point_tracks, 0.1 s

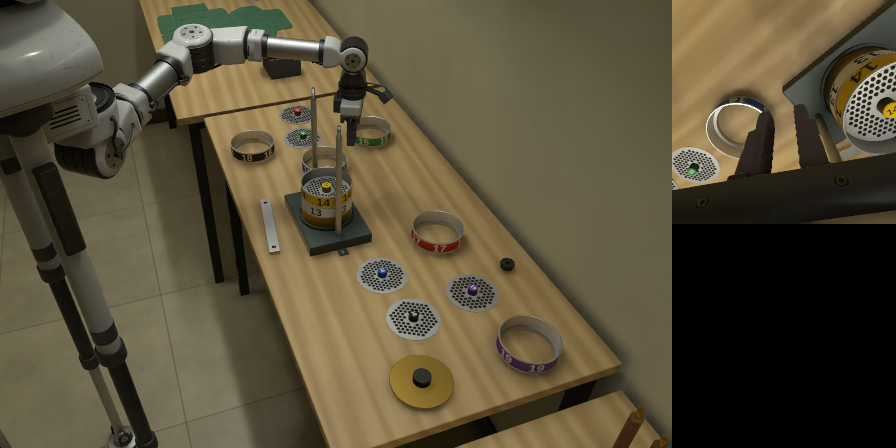R 39 -216 1581, -1 77 64, -12 63 -76, 20. Base. Camera 1034, 0 -76 -65
0: (351.7, 94.1, 1.504)
1: (351.4, 132.8, 1.596)
2: (349.7, 141.3, 1.565)
base: (0.000, 0.000, 0.000)

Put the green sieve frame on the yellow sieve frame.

0: (347.8, 94.3, 1.562)
1: (349.4, 131.5, 1.654)
2: (345.0, 139.5, 1.625)
